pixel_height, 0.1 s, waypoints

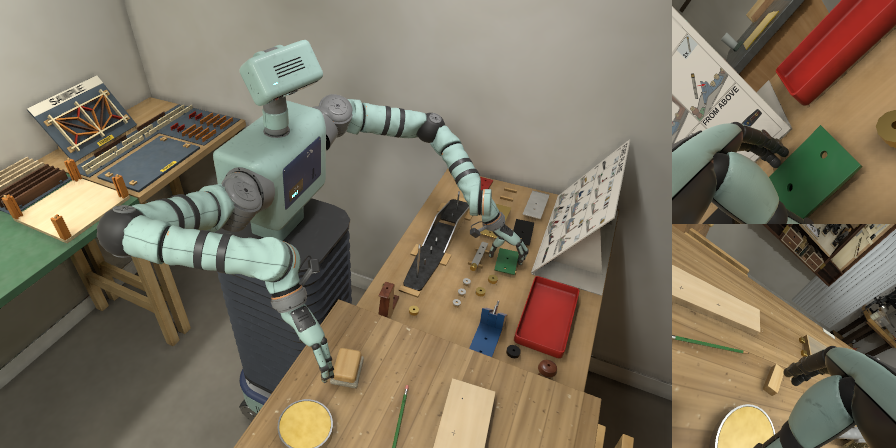R -75 792 579, 1 100 0, 52 0 -85, 81, tips 13 -10 103, 18 89 104, 3 90 105. L 462 1061 1109, 2 100 -1, -93 2 36, 70, tips 13 3 104, 20 -81 105, 5 -77 104. Base. Camera 1081, -3 63 77, 100 5 0

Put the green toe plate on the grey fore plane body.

R315355289500500500500 L507251040501500502499t500499500i500500500m500496501 B500499500
